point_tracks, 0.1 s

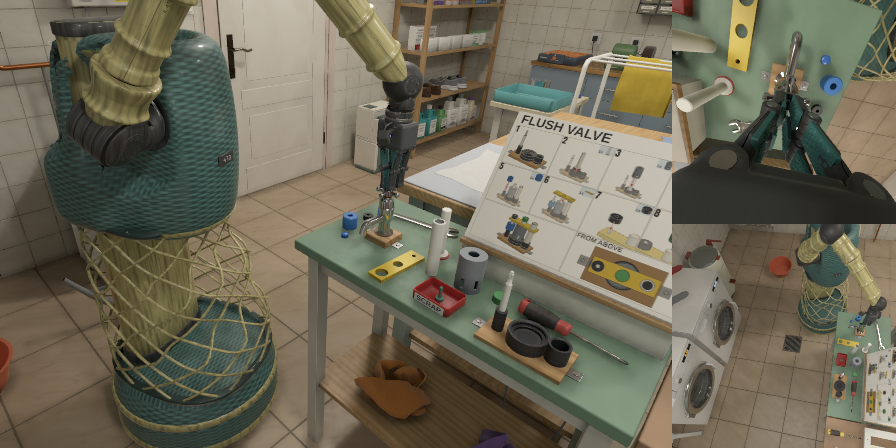R 136 -105 1081, -4 87 48, -66 -38 64, 8. Camera 587, 3 -87 -48
0: (396.4, 131.0, 1.023)
1: (395.6, 181.3, 1.072)
2: (387.0, 177.6, 1.090)

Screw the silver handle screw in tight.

0: (396.6, 130.2, 1.022)
1: (397.4, 181.3, 1.068)
2: (385.6, 176.2, 1.093)
